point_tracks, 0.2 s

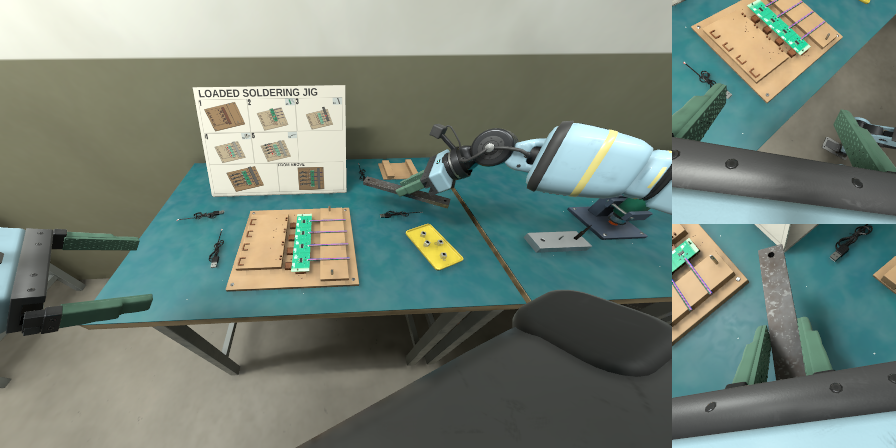R 179 -96 591, -64 26 73, 45 -64 62, 29. L -282 64 311, 60 10 79, 62 57 -54, 110. Base. Head -23 46. Camera 448, 0 -69 -72
0: (448.5, 166.6, 0.504)
1: (400.3, 191.6, 0.576)
2: (405.2, 181.7, 0.606)
10: (-32.5, 277.1, 0.216)
11: (138.5, 305.3, 0.276)
12: (126.4, 240.8, 0.346)
base: (0.000, 0.000, 0.000)
head: (-0.394, 0.804)

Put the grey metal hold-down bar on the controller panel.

0: (445.8, 169.6, 0.477)
1: (398.4, 189.5, 0.566)
2: (401.8, 185.4, 0.578)
10: (-33.5, 277.4, 0.216)
11: (138.0, 305.5, 0.276)
12: (125.9, 240.9, 0.346)
